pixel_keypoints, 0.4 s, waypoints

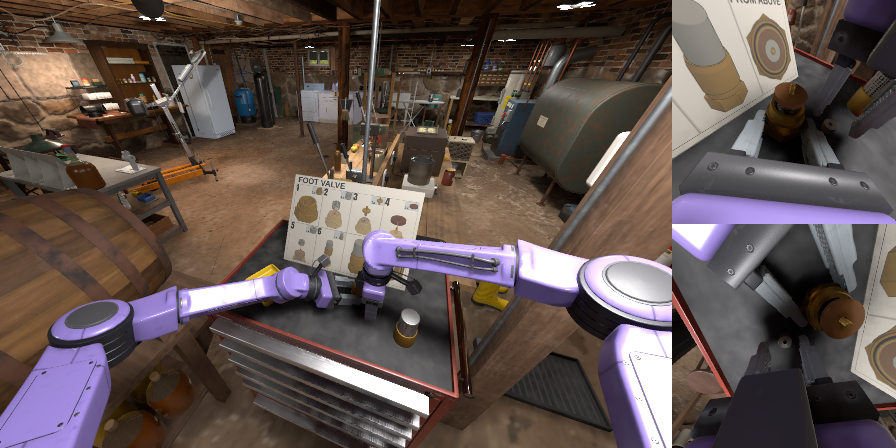R 96 225 603, 0 82 58, 28 -55 78, 42. L 55 200 665, 89 21 42, 24 56 -79, 51. Base. Camera 566, 0 -82 -58

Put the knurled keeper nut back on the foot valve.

R538587524533643528535618516 L480594501520612506515587495 B500500500
